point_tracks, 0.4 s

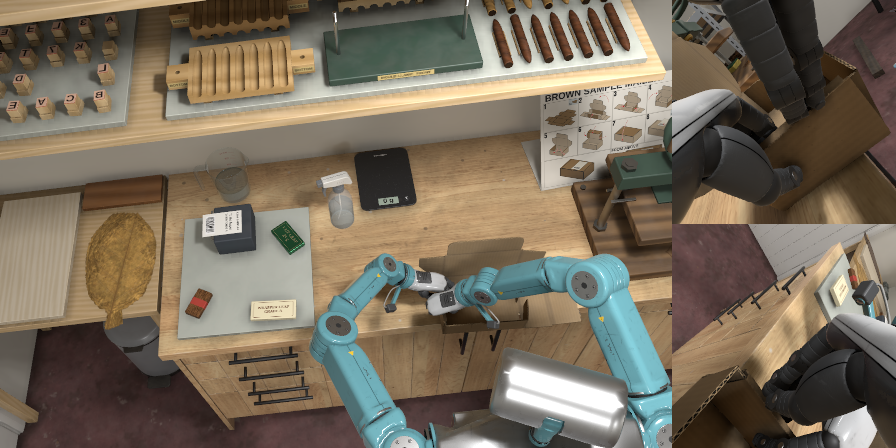R 274 221 1714, 13 23 96, -98 17 9, 0, tips 14 42 124, 22 49 125, 4 49 125. L 275 198 1783, 32 49 82, -95 24 23, 7, tips 16 -43 122, 21 -64 126, 5 -66 126. Base. Camera 1676, -8 -53 -84
0: (442.0, 302.8, 1.599)
1: (444.8, 307.5, 1.713)
2: (437.1, 308.7, 1.715)
3: (0.014, 0.042, 0.124)
4: (0.022, 0.049, 0.125)
5: (0.004, 0.049, 0.125)
10: (428.2, 278.0, 1.685)
11: (432.2, 297.7, 1.786)
12: (442.1, 295.5, 1.780)
13: (0.016, -0.043, 0.122)
14: (0.021, -0.064, 0.126)
15: (0.005, -0.066, 0.126)
base: (0.000, 0.000, 0.000)

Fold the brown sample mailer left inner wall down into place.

0: (448.0, 307.7, 1.577)
1: (450.4, 312.6, 1.691)
2: (442.6, 313.8, 1.693)
3: (0.015, 0.045, 0.123)
4: (0.021, 0.048, 0.124)
5: (0.004, 0.050, 0.125)
10: (428.2, 277.7, 1.686)
11: (433.6, 297.2, 1.786)
12: (440.8, 295.6, 1.781)
13: (0.021, -0.066, 0.110)
14: (0.020, -0.048, 0.120)
15: (0.005, -0.056, 0.123)
